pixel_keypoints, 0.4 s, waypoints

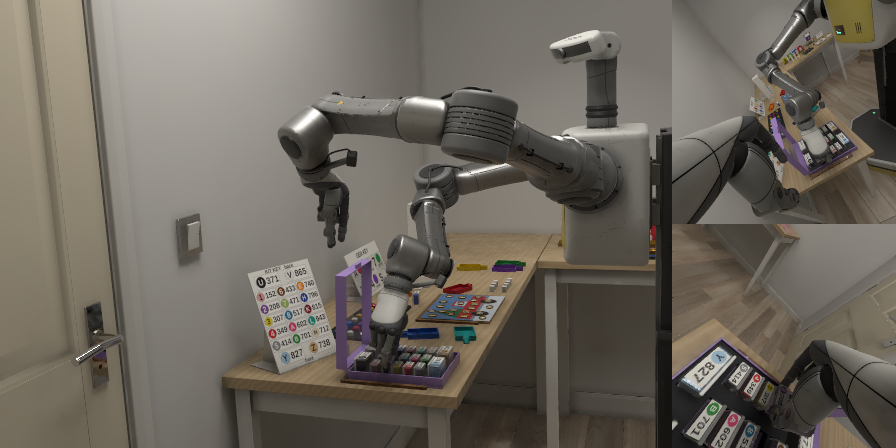R 115 293 1675, -6 93 35, -41 30 -86, 17, tips 15 27 134, 17 74 135, 7 48 68, -12 46 60. L 2 26 1496, 5 99 16, -30 17 -94, 24, tips 14 -23 134, 17 -78 135, 7 -47 80, -11 -43 71. Base. Camera 609, -6 -99 -16

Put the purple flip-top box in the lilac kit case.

R548625516551701501548706509t500512497i501490498m500499500r500500501 L497427500496521498503515502t499500500i500500500m500500500r500500500 B500500500
